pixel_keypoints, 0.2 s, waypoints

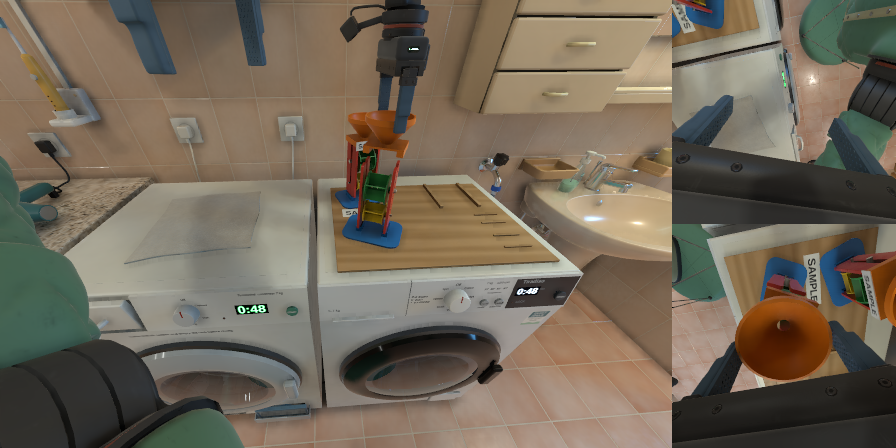R 106 -205 435, 0 79 62, -13 -61 78, 95. L -112 -159 209, 0 79 61, -35 58 -74, 110. Head 21 37. Camera 1244, 0 -79 -61

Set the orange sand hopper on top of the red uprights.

R559240517559367526541345504 L314060499
